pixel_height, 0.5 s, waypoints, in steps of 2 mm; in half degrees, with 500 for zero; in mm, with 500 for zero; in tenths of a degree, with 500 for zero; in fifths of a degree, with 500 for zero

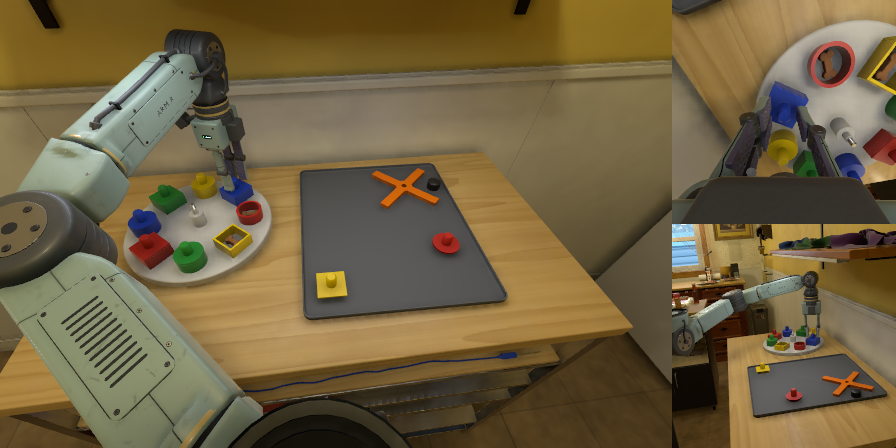R -229 402 542, 0 100 0, -19 0 -98, 32. Base. Head -7 45. Camera 1347, 0 71 70, 100 0 0

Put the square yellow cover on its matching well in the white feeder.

R242178484500500500500 B500500500
